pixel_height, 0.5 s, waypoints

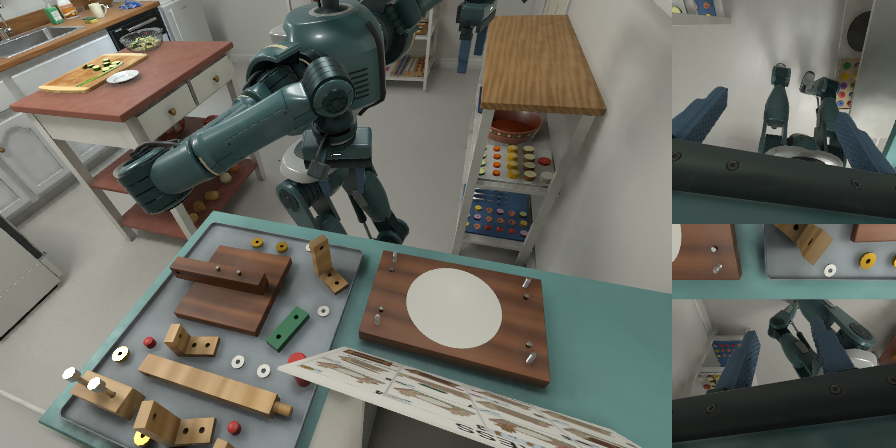R -25 398 497, 2 98 19, -100 0 8, 53. L 296 327 862, 0 100 0, -55 0 -83, 110. Base. Camera 613, -7 70 71, 100 10 0

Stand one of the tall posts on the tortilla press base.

R324209183508550497488 B500500500
